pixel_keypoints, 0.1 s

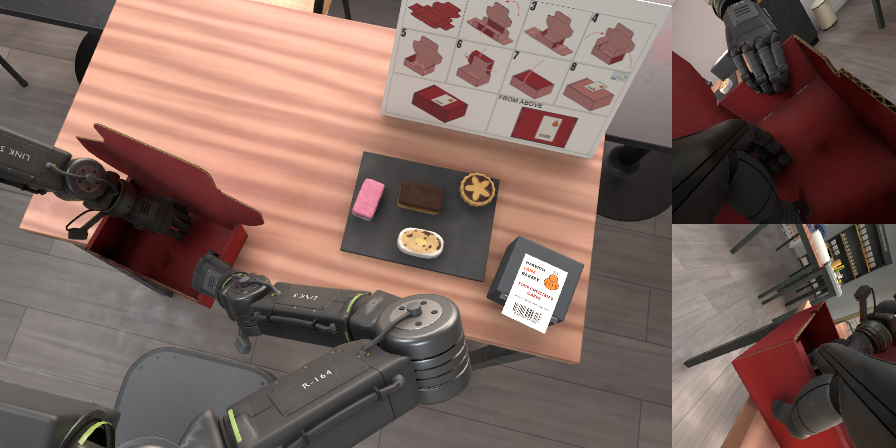R -203 96 997, 7 -5 100, -96 -27 5, 3, tips 13 37 101, 15 53 105, 4 52 105, -10 51 102, -23 51 92. L -315 16 1042, 1 30 96, -97 -23 8, 38, tips 12 -13 104, 18 -63 105, 3 -64 105, -10 -66 102, -23 -68 92. Base. Camera 1812, -1 -30 -95

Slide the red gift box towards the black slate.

R365593505391579504382575504t504523487i502482493m500494496r500496498l500500500 L309483501314507501346519501t501500500i500498501m500498501r500500500l500500500 B500500500
